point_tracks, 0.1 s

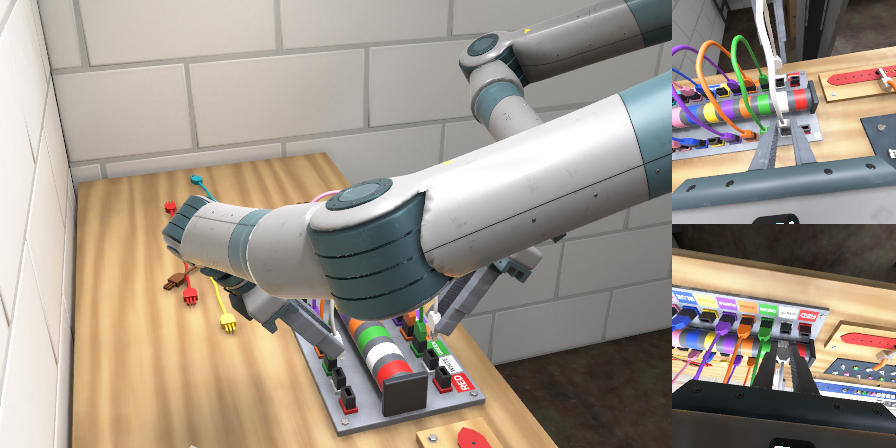R 153 139 1047, -54 81 23, 29 44 -85, 23. L -8 164 1006, 61 60 52, 29 44 -85, 23. Base. Camera 710, -1 -89 -46
0: (489.3, 252.7, 1.019)
1: (434.2, 310.4, 1.065)
2: (446.5, 326.8, 1.029)
10: (273.0, 293.3, 0.943)
11: (333.4, 349.7, 0.988)
12: (324.6, 331.8, 1.024)
base: (0.000, 0.000, 0.000)

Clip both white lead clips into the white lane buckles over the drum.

0: (488.1, 263.8, 1.027)
1: (436.5, 324.8, 1.064)
2: (442.2, 332.6, 1.047)
10: (274.5, 304.8, 0.951)
11: (331.6, 355.5, 1.006)
12: (327.5, 347.1, 1.022)
